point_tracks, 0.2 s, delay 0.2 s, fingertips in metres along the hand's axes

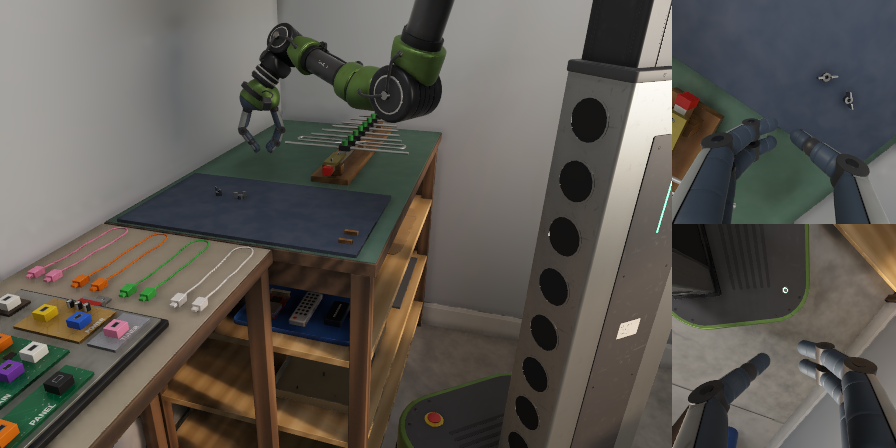R 598 194 1256, -5 85 52, -37 -50 78, 30, tips 0 -24 146, 12 23 147, -12 23 147. L -174 -188 1218, 0 90 44, -97 10 -22, 13, tips 0 15 146, 12 -15 147, -12 -15 147. Base. Camera 1260, 0 -91 -42
0: (593.9, 262.2, 1.193)
1: (586.4, 308.3, 1.236)
2: (571.3, 295.7, 1.275)
3 thumb: (0.000, -0.024, 0.146)
4 index: (0.012, 0.023, 0.147)
5 middle: (-0.012, 0.023, 0.147)
10: (258.8, 93.2, 1.165)
11: (255.0, 144.6, 1.214)
12: (269.0, 143.6, 1.221)
13 thumb: (0.000, 0.015, 0.146)
14 index: (0.012, -0.015, 0.147)
15 middle: (-0.012, -0.015, 0.147)
base: (0.000, 0.000, 0.000)

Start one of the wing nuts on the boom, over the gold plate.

10: (233.9, 95.7, 1.142)
11: (231.2, 148.5, 1.187)
12: (245.3, 146.8, 1.200)
13 thumb: (0.000, 0.016, 0.146)
